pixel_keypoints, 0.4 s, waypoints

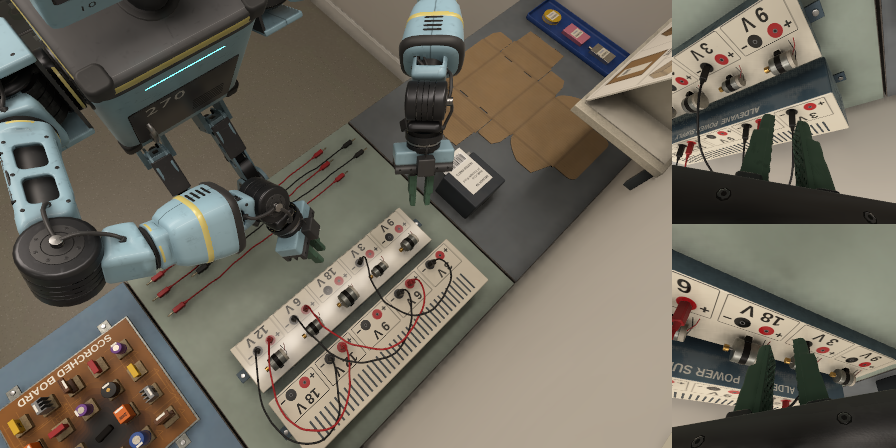R -39 62 864, 44 51 74, 11 -85 52, 19. L 176 -54 834, 7 81 59, 100 -5 -4, 19. Base. Camera 923, 7 -38 -92

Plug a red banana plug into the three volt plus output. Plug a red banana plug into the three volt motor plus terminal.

R416513438432570456432545459 L558363476565427508548423516 B500500500
